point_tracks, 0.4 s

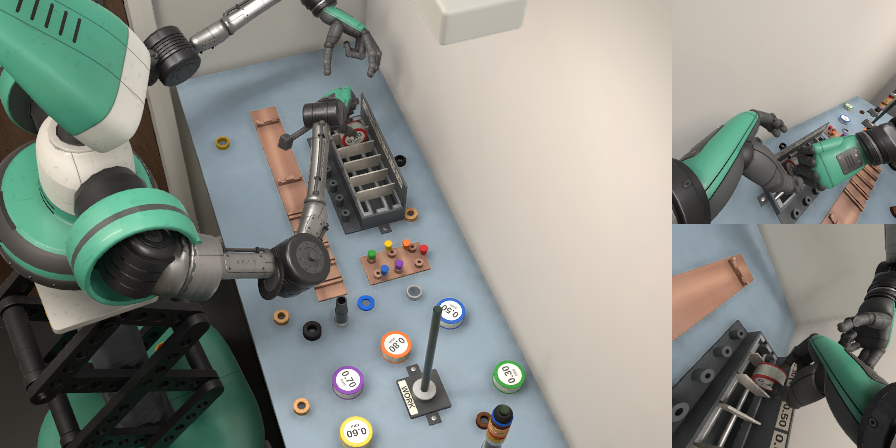R 29 -210 1946, 50 36 78, -30 -78 55, 10, tips 15 29 124, 16 63 125, 6 45 63, -10 42 56, -22 42 51. L 28 -323 1908, -3 100 7, -100 -3 3, 75, tips 15 -2 125, 24 -91 126, 6 -92 126, -10 -40 66, -21 -39 59. Base. Camera 1540, 0 -60 -80
0: (319.7, 98.4, 1.852)
1: (350.7, 129.8, 1.938)
2: (346.4, 119.7, 1.954)
3: (0.015, 0.029, 0.124)
4: (0.016, 0.063, 0.125)
5: (0.006, 0.045, 0.063)
6: (-0.010, 0.042, 0.056)
7: (-0.022, 0.042, 0.051)
10: (350.3, 10.9, 1.900)
11: (325.9, 68.2, 1.909)
12: (371.0, 69.5, 1.907)
13: (0.015, -0.002, 0.125)
14: (0.024, -0.091, 0.126)
15: (0.006, -0.092, 0.126)
16: (-0.010, -0.040, 0.066)
17: (-0.021, -0.039, 0.059)
base: (0.000, 0.000, 0.000)

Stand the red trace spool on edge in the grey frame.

0: (320.0, 105.5, 1.870)
1: (350.1, 134.6, 1.959)
2: (347.3, 127.9, 1.970)
3: (0.017, 0.041, 0.121)
4: (0.017, 0.052, 0.122)
5: (0.006, 0.045, 0.062)
6: (-0.011, 0.043, 0.056)
7: (-0.022, 0.042, 0.050)
13: (0.015, -0.001, 0.125)
14: (0.024, -0.092, 0.125)
16: (-0.010, -0.040, 0.065)
17: (-0.021, -0.039, 0.060)
